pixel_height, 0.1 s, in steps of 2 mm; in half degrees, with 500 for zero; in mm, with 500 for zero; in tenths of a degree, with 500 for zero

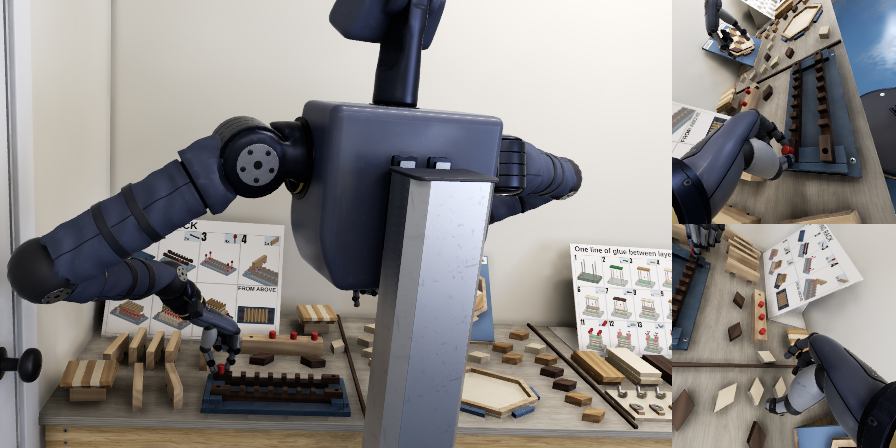R 133 498 1362, 1 100 0, -91 0 41, 47, tips 15 4 125, 15 89 125, 6 44 74, -10 40 66, -22 39 60. L -187 578 1152, 2 100 1, -84 2 -54, 3, tips 15 -35 124, 16 -61 125, 7 -45 63, -10 -43 56, -22 -42 51. Base. Camera 1491, 2 22 98, 100 -9 0

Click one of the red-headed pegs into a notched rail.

R373305496500500500501t500500500i500501500m500500500r500500500l500500500 L220362459500500500504t500503500i499497500m500500500r500500500l500500500 B500500500
